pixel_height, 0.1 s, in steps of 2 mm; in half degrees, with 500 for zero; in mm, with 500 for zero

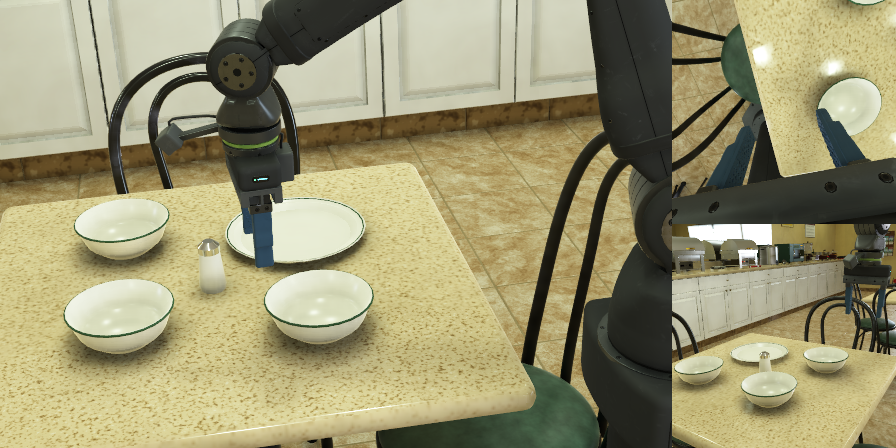R -123 608 1155, -2 100 4, -23 -4 97, 70. Camera 1565, -2 46 89, 100 5 0

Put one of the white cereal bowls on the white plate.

R231251465507488503470
